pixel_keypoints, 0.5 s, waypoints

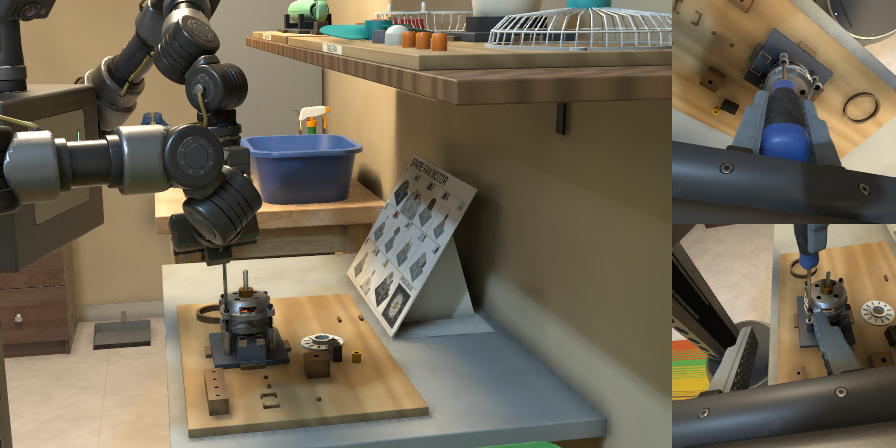R -183 33 1294, -22 27 94, 95 -15 27, 52. L -178 -5 1431, 1 97 22, -55 -18 81, 29. Base. Camera 558, -1 -97 -22

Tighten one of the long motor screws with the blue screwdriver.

R380499500346539500396528500 L383368498384480490390484506 B500500500
